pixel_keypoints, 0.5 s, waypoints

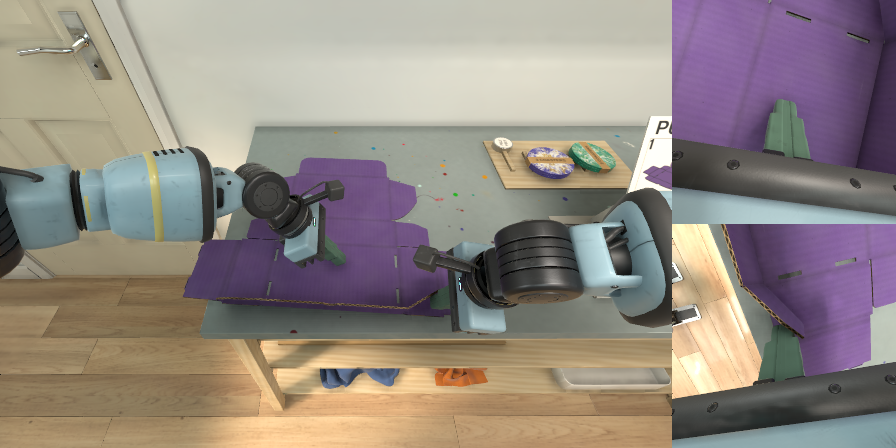R 163 122 521, -19 40 90, 7 -91 42, 0. L 4 63 613, 55 54 63, 0 76 -65, 0. Base. Head 0 50. Camera 527, 0 -65 -76

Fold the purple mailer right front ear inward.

R603550529569594522568576522 L461504510500561509500548509 B500500500
